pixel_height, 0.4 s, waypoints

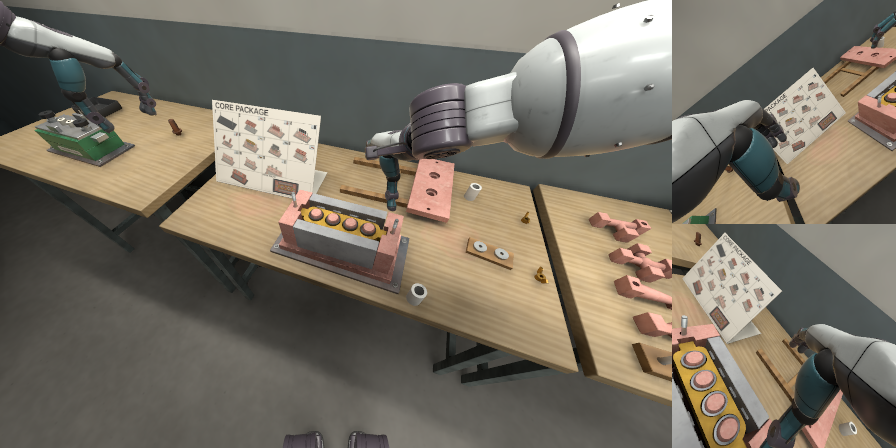R 114 376 450, 1 100 9, -17 -9 98, 119, tips 22 -34 140, 30 148 141, 5 149 142. L -461 232 498, 1 100 0, -49 0 -87, 69, tips 21 -13 153, 29 -103 155, 6 -103 155. Base. Head 0 51. Camera 615, 0 78 63, 100 0 0

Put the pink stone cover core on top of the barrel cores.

R404173206496461500500t500503502i500498501m500499500 L126113383500500501499t500501500i500500500m500500500 B500500500
